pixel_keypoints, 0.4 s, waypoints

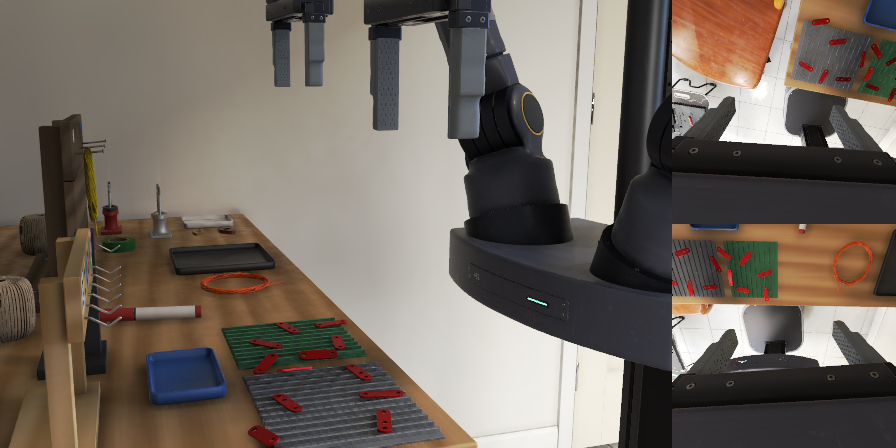R -49 -187 935, 0 98 18, -38 -16 91, 110. L 65 -81 560, 0 98 18, -38 -17 91, 110. Camera 303, 0 -98 -18

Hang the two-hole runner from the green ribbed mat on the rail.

R459139500 L577124520541345518616356520
